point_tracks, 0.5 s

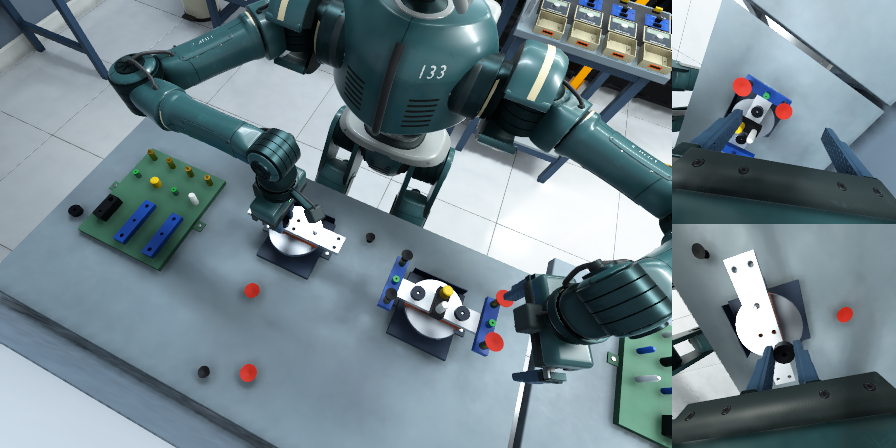R -106 -7 705, -7 45 89, -47 77 -43, 26. L 279 169 540, -5 45 89, -11 88 -45, 110. Base. Camera 757, 6 -46 -89
0: (277.5, 186.8, 0.598)
1: (287.9, 210.7, 0.715)
2: (275.5, 228.4, 0.695)
10: (566.2, 316.8, 0.433)
11: (522.3, 379.6, 0.510)
12: (511.6, 292.2, 0.569)
base: (0.000, 0.000, 0.000)

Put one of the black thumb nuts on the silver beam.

0: (269.7, 172.9, 0.616)
1: (279.3, 199.6, 0.731)
2: (270.4, 213.0, 0.716)
10: (566.2, 316.7, 0.433)
11: (522.4, 379.6, 0.510)
12: (511.6, 292.3, 0.570)
